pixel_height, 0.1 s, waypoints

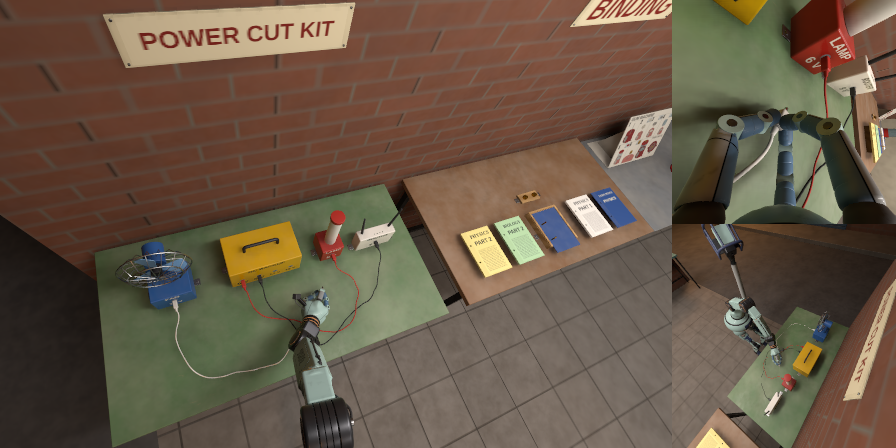R 150 1219 357, 25 53 81, 92 -40 -3, 4, tips 0 -13 146, 2 1 141, -11 9 146. Base. Camera 1256, 15 87 47, 99 -17 0

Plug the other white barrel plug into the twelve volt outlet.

R316292069501488500496t500517491i491495494m518483485 B501500500
